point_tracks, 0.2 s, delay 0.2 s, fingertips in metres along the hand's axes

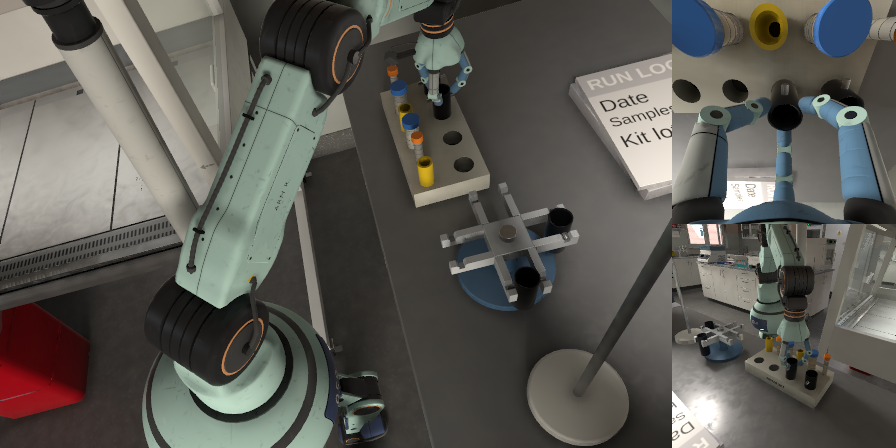R 213 -271 1055, 21 53 82, 33 -83 45, 33, tips 0 -24 146, 22 14 147, -21 12 146. Base. Camera 874, -22 -53 -82
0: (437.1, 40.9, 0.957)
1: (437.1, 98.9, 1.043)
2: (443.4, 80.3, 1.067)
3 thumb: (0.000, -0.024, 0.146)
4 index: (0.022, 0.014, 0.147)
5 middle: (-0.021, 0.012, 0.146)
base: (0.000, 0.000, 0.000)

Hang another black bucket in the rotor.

0: (436.7, 4.8, 0.881)
1: (437.7, 67.7, 0.971)
2: (442.6, 53.8, 0.988)
3 thumb: (0.000, -0.015, 0.143)
4 index: (0.011, 0.006, 0.142)
5 middle: (-0.010, 0.007, 0.141)
